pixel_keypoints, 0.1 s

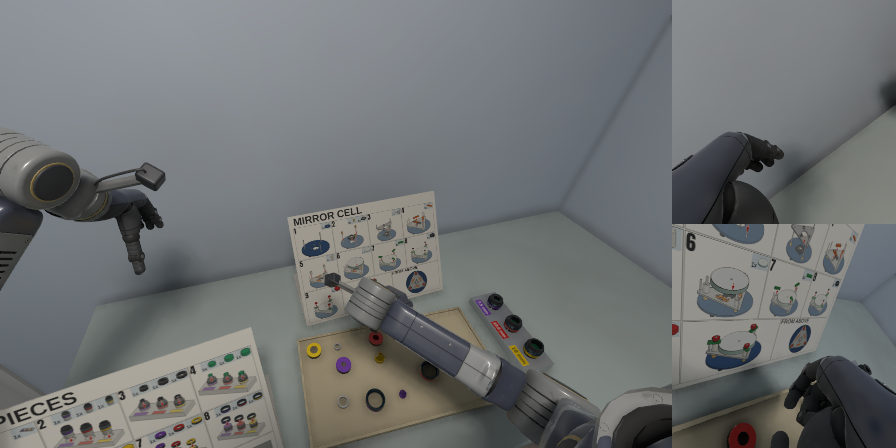R 112 230 706, 0 78 63, 59 -51 63, 13, tips 17 27 106, 18 66 108, 7 43 74, -10 40 66, -21 39 59. L -332 34 518, 0 78 63, 24 61 -76, 96, tips 15 12 123, 21 -106 124, 4 -106 125, -13 -107 122, -28 -104 102. Base. Camera 717, 0 -78 -63

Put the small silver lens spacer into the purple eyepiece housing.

R529601489521658486529639494t500500500i500500500m500500500r500500500l500500500 L281439500 B500500500
